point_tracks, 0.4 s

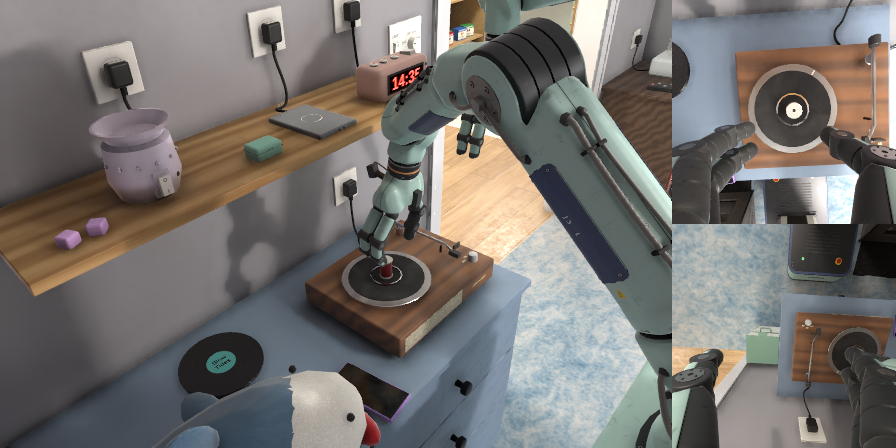R 337 -197 1131, 7 84 53, -70 42 -57, 152, tips 0 -92 177, 15 90 178, -15 90 178. L 115 41 1074, -5 78 62, 70 -42 58, 83, tips 0 59 177, 15 -46 177, -15 -46 177. Camera 802, -7 -84 -53
0: (495.9, 77.0, 1.067)
1: (510.8, 119.8, 1.181)
2: (468.4, 145.3, 1.082)
3: (0.000, -0.092, 0.177)
4: (0.015, 0.090, 0.178)
5: (-0.015, 0.090, 0.178)
10: (398.1, 195.4, 0.999)
11: (406.3, 232.1, 1.104)
12: (374.3, 254.1, 1.044)
13: (0.000, 0.059, 0.177)
14: (0.015, -0.046, 0.177)
15: (-0.015, -0.046, 0.177)

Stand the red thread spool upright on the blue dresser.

0: (495.8, 77.0, 1.067)
1: (510.8, 119.9, 1.181)
2: (468.4, 145.4, 1.082)
10: (393.4, 202.0, 1.049)
11: (397.5, 238.6, 1.147)
12: (374.6, 254.4, 1.103)
13: (0.000, 0.044, 0.170)
14: (0.015, -0.035, 0.160)
15: (-0.015, -0.035, 0.160)
